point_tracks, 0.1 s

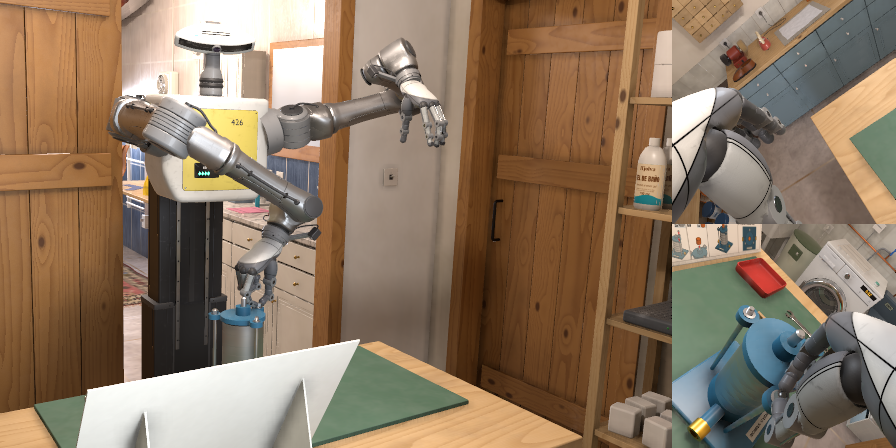R -173 180 1587, -4 99 17, -64 10 -76, 1, tips 18 39 122, 19 63 124, 7 48 68, -11 47 60. L 199 -209 1770, -4 99 16, -56 -16 81, 104, tips 9 10 133, 25 -112 135, 7 -113 135, -11 -113 131. Base. Camera 626, 4 -99 -16
0: (258.3, 251.4, 1.568)
1: (260.3, 303.5, 1.595)
2: (253.5, 305.3, 1.580)
3: (0.018, 0.039, 0.122)
4: (0.019, 0.063, 0.124)
5: (0.007, 0.048, 0.068)
6: (-0.011, 0.047, 0.060)
10: (418.7, 89.0, 1.750)
11: (399.7, 136.8, 1.820)
12: (432.5, 140.0, 1.720)
13: (0.009, 0.010, 0.133)
14: (0.025, -0.112, 0.135)
15: (0.007, -0.113, 0.135)
16: (-0.011, -0.113, 0.131)
base: (0.000, 0.000, 0.000)

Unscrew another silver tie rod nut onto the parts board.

0: (258.4, 251.4, 1.567)
1: (258.4, 303.3, 1.596)
2: (255.7, 305.7, 1.576)
3: (0.018, 0.046, 0.120)
4: (0.020, 0.054, 0.120)
6: (-0.011, 0.046, 0.060)
